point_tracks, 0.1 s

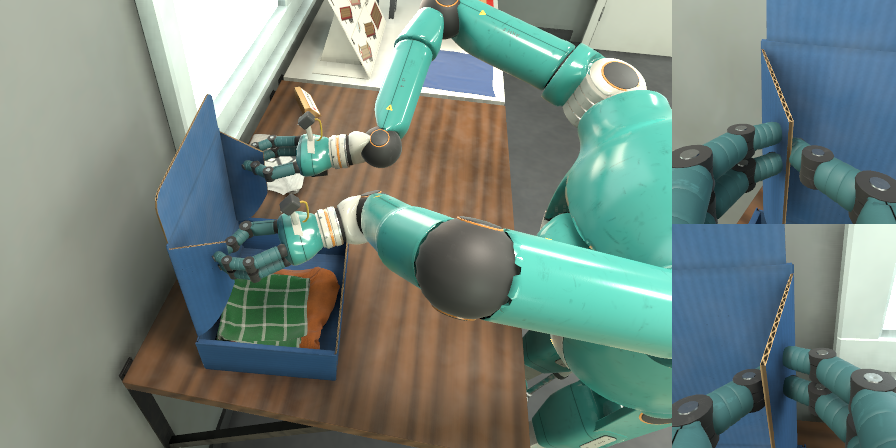R -152 -113 899, -99 9 14, 4 -72 69, 0, tips 0 -9 145, 12 6 145, -12 5 145. L -166 48 741, -96 26 -4, -22 -70 68, 0, tips 0 8 144, 12 -8 145, -12 -7 144. Base. Camera 825, 1 -69 -72
0: (315.9, 153.4, 0.882)
1: (250.0, 164.2, 0.892)
2: (251.7, 157.2, 0.906)
3: (0.000, -0.009, 0.145)
4: (0.012, 0.006, 0.145)
5: (-0.012, 0.005, 0.145)
10: (301.6, 234.0, 0.745)
11: (223.4, 250.0, 0.748)
12: (224.2, 260.0, 0.734)
13: (0.000, 0.008, 0.144)
14: (0.012, -0.008, 0.145)
15: (-0.012, -0.007, 0.144)
base: (0.000, 0.000, 0.000)

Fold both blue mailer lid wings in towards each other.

0: (316.4, 153.8, 0.881)
1: (250.4, 164.7, 0.891)
2: (252.1, 157.6, 0.905)
3: (0.000, 0.009, 0.135)
4: (0.012, -0.011, 0.137)
5: (-0.012, -0.004, 0.141)
10: (301.7, 231.2, 0.749)
11: (223.9, 246.9, 0.752)
12: (224.7, 256.8, 0.738)
13: (0.000, -0.009, 0.135)
14: (0.012, 0.006, 0.139)
15: (-0.012, 0.002, 0.140)
